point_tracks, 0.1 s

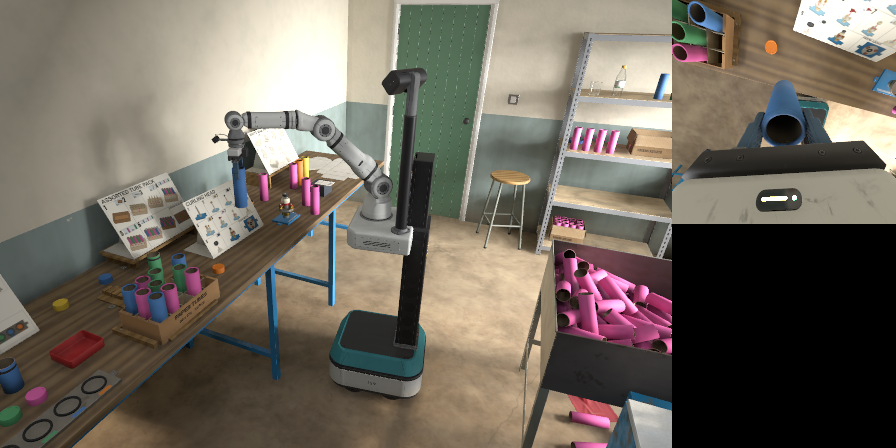R -410 -211 1811, -1 90 43, 6 -43 90, 53. Base. Camera 1057, 1 -90 -43
0: (235.4, 145.2, 1.759)
1: (235.6, 175.9, 1.778)
2: (240.2, 170.2, 1.844)
base: (0.000, 0.000, 0.000)

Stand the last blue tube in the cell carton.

0: (235.2, 145.2, 1.759)
1: (235.5, 175.9, 1.780)
2: (240.0, 170.4, 1.843)
base: (0.026, 0.000, 0.034)
